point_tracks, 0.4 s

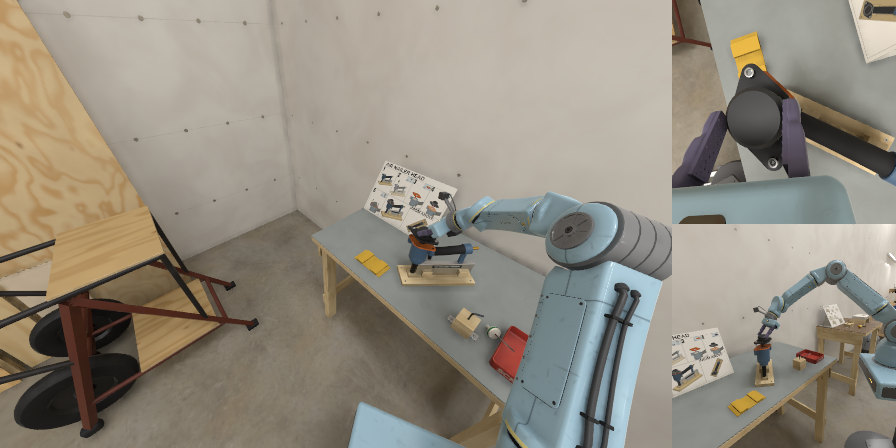R 343 12 804, -39 20 90, 82 -36 44, 52. Camera 1583, 0 -78 -63
0: (460.5, 218.9, 0.696)
1: (424.1, 230.1, 0.788)
2: (436.9, 222.6, 0.820)

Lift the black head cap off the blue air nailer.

0: (466.8, 224.7, 0.659)
1: (428.6, 235.1, 0.752)
2: (440.2, 228.2, 0.780)
